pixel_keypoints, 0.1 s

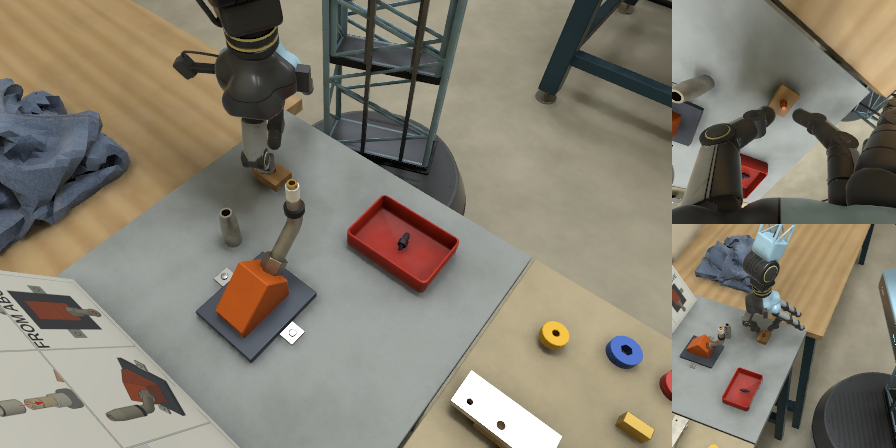R -96 -109 700, -1 55 84, 17 -82 54, 23, tips 0 -24 176, 30 125 157, 0 22 178, -30 124 157. Camera 564, 1 -59 -80

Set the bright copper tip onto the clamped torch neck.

R423302518431409519436384512t500505500i500500500m500496501r500499501
